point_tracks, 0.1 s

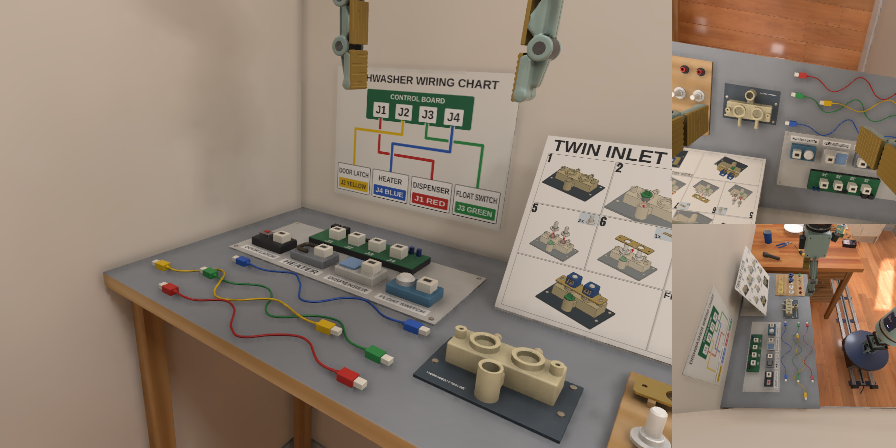R 97 -133 492, -3 94 33, -80 -22 56, 176. Base. Camera 379, 3 -94 -33
0: (440.2, -36.2, 0.453)
1: (525.6, 101.2, 0.437)
2: (351.3, 88.5, 0.547)
base: (0.000, 0.000, 0.000)

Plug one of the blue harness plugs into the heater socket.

0: (440.2, -36.1, 0.452)
1: (525.5, 101.6, 0.437)
2: (351.0, 88.5, 0.547)
base: (0.001, 0.043, 0.000)
